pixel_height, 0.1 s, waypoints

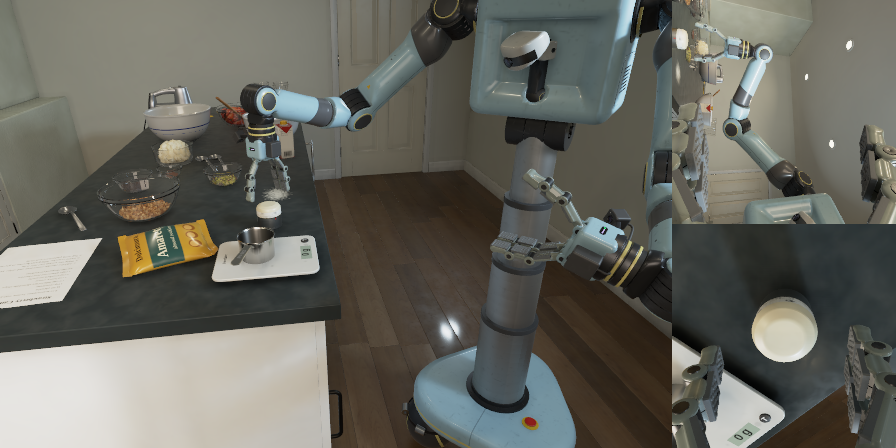R -186 399 1042, -2 100 -1, 63 2 78, 88. L 251 269 611, -76 -27 59, 11 -95 -29, 104. Camera 488, -1 42 91, 100 3 0

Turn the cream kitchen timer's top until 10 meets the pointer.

R265177132500500499500 L508208219499501499500
